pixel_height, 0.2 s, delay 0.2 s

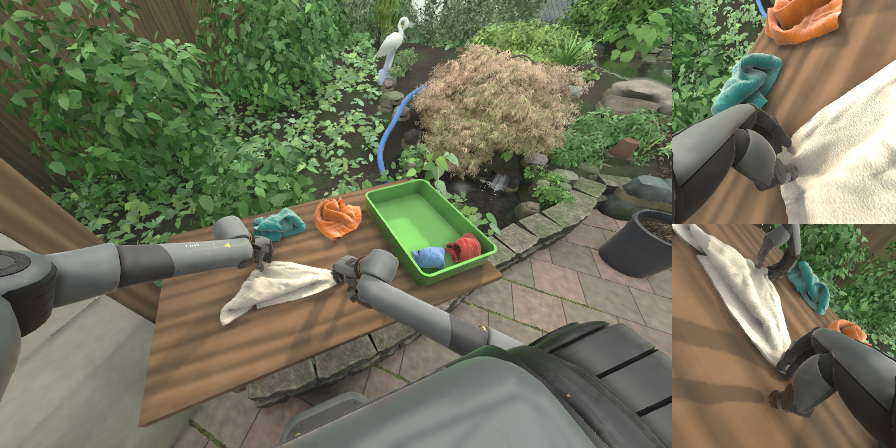R 28 661 353, 1 100 -2, -67 3 74, 30, tips 17 23 123, 26 70 125, 6 70 124, -15 70 121. L -247 655 424, -5 96 -26, -18 -26 -95, 26, tips 17 -26 124, 25 -68 125, 6 -68 125, -14 -68 121. Base. Camera 680, 0 73 68, 100 0 0

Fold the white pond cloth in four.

R344282017500500500501t500500500i500500500m500501501r500499500 L262264025501496500515t500509500i501489500m500492500r499492500 B500500500
